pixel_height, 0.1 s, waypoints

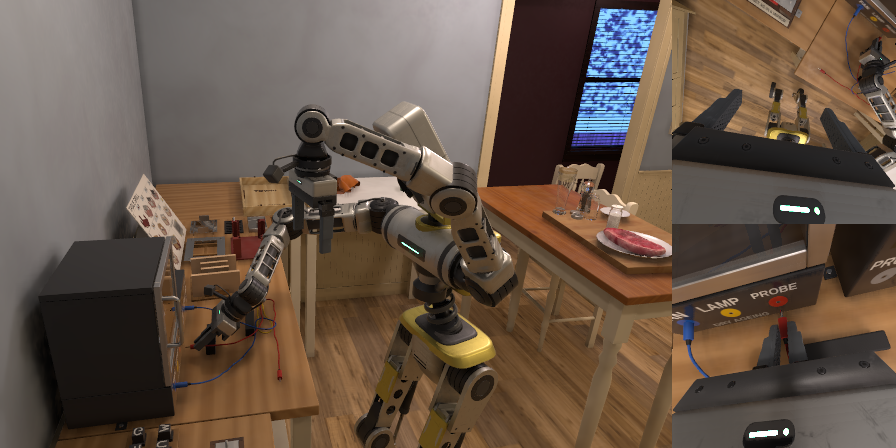R -346 809 1117, -69 71 -15, -21 0 98, 12. L -36 367 857, 0 100 0, -46 0 89, 110. Base. Camera 858, 1 37 93, 100 -3 0

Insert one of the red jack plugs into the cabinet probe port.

R193343049500500500488 L310233491 B500500500
